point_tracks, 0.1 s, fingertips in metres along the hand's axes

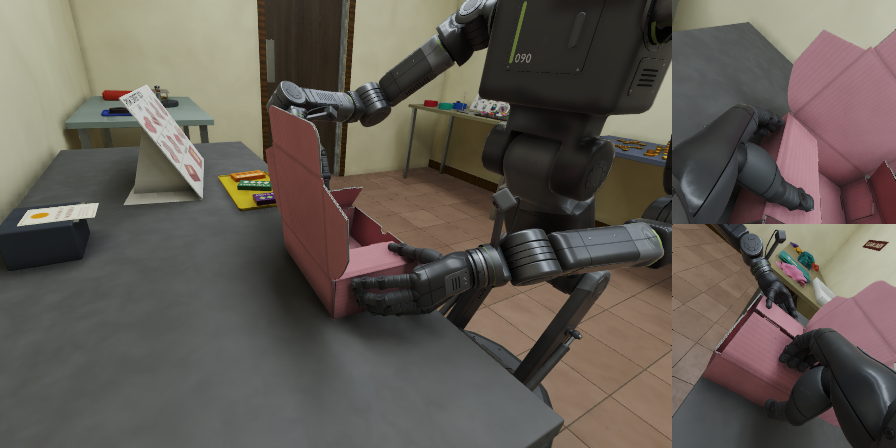R -45 -69 716, 5 98 21, 42 17 -89, 53, tips 15 12 124, 21 80 125, 4 80 125, -13 82 121, -27 84 110. L 68 69 542, -78 -7 62, 58 -44 68, 96, tips 19 11 123, 21 -104 125, 4 -104 125, -13 -105 122, -27 -102 104. Base. Camera 1143, 5 -90 -43
0: (309.9, 132.6, 0.691)
1: (307.9, 189.4, 0.749)
2: (320.3, 192.3, 0.684)
3 thumb: (0.015, 0.012, 0.124)
4 index: (0.021, 0.080, 0.125)
5 middle: (0.004, 0.080, 0.125)
6 ring: (-0.013, 0.082, 0.121)
7 little: (-0.027, 0.084, 0.110)
10: (451.5, 279.0, 0.468)
11: (393.9, 248.2, 0.582)
12: (358.0, 286.5, 0.502)
13 thumb: (0.019, 0.011, 0.123)
14 index: (0.021, -0.104, 0.125)
15 middle: (0.004, -0.104, 0.125)
16 ring: (-0.013, -0.105, 0.122)
17 little: (-0.027, -0.102, 0.104)
base: (0.000, 0.000, 0.000)

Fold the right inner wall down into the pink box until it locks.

0: (314.5, 143.0, 0.668)
1: (308.7, 197.5, 0.738)
2: (324.1, 205.6, 0.677)
3 thumb: (0.015, 0.013, 0.124)
4 index: (0.021, 0.081, 0.125)
5 middle: (0.004, 0.082, 0.125)
10: (451.0, 279.1, 0.469)
11: (393.7, 248.5, 0.583)
12: (357.7, 286.6, 0.503)
13 thumb: (0.015, 0.011, 0.123)
17 little: (-0.028, -0.104, 0.103)
